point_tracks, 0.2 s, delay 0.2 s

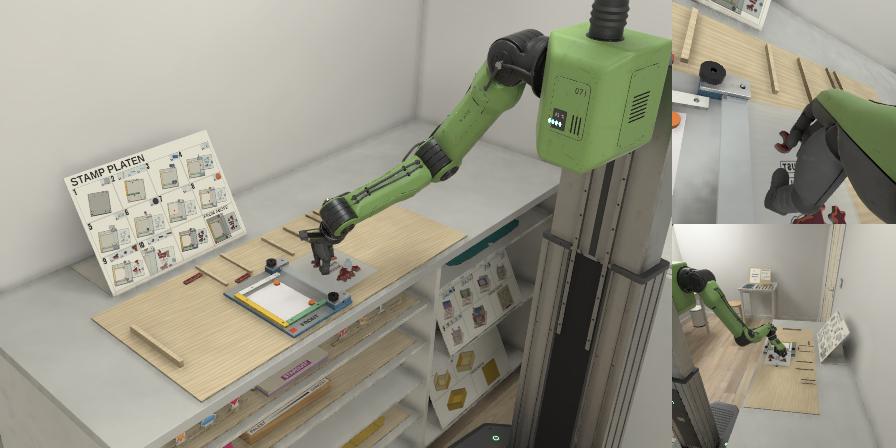R -38 109 1925, 1 88 47, -28 -45 85, 16, tips 18 25 106, 17 69 108, 6 43 74, -10 41 66. Base. Camera 1067, 2 -87 -49
0: (319.0, 224.6, 1.868)
1: (321.7, 271.1, 1.910)
2: (317.9, 263.7, 1.940)
3: (0.018, 0.025, 0.106)
4: (0.017, 0.069, 0.108)
5: (0.006, 0.043, 0.074)
6: (-0.010, 0.041, 0.066)
base: (0.000, 0.000, 0.000)

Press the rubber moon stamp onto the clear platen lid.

0: (319.4, 225.6, 1.870)
1: (322.2, 272.1, 1.912)
2: (318.2, 264.5, 1.943)
3: (0.017, 0.025, 0.106)
4: (0.017, 0.070, 0.108)
6: (-0.010, 0.040, 0.065)
